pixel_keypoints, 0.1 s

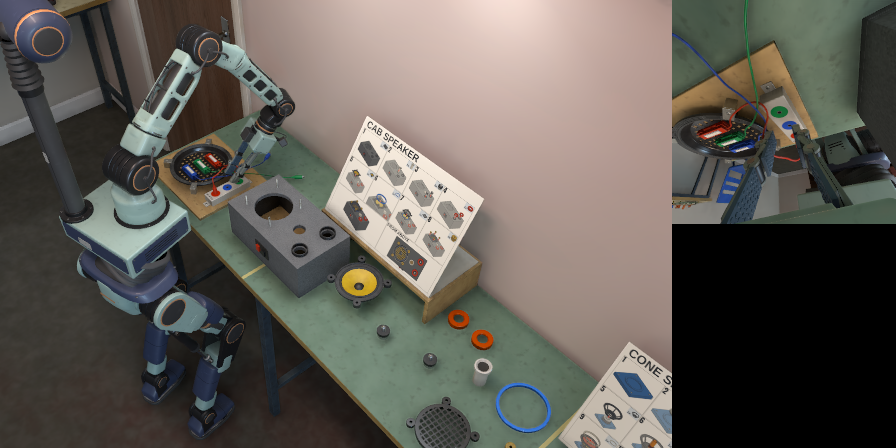R -320 -160 2152, -57 70 43, 46 70 -55, 30. Base. Camera 1532, 1 -69 -72

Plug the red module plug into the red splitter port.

R417370502398407506405423508
